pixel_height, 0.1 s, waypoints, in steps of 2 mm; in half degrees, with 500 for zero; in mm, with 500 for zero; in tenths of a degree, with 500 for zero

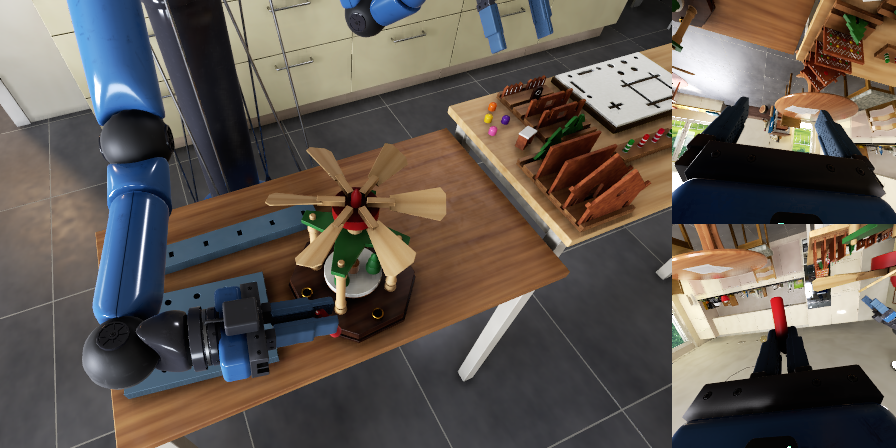R -16 482 232, 96 11 24, -24 0 97, 14. L 319 412 724, 31 72 -62, 89 0 46, 94. Base. Camera 1512, -1 79 61, 100 1 0

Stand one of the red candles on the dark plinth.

R325328497500501501486 L514055533500501500500 B500499500
